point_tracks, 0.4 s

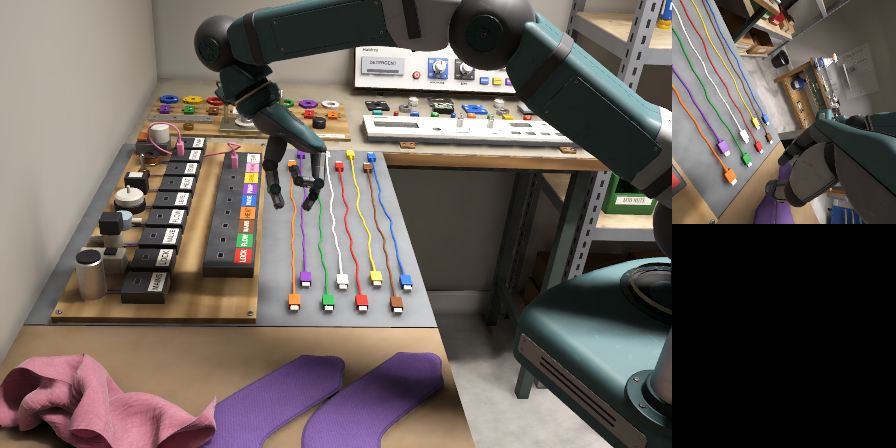R -61 -34 949, -8 99 12, 98 5 20, 14, tips 15 27 124, 15 67 126, 6 44 74. Base. Camera 608, 6 -87 -49
0: (298.6, 115.6, 0.935)
1: (280.9, 198.7, 0.945)
2: (304.2, 200.2, 0.952)
3: (0.015, 0.027, 0.124)
4: (0.015, 0.067, 0.126)
5: (0.006, 0.044, 0.074)
base: (0.000, 0.000, 0.000)

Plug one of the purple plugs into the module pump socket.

0: (301.1, 129.9, 0.956)
1: (284.8, 211.3, 0.966)
2: (307.9, 212.4, 0.972)
4: (0.015, 0.068, 0.126)
base: (0.000, 0.000, -0.002)
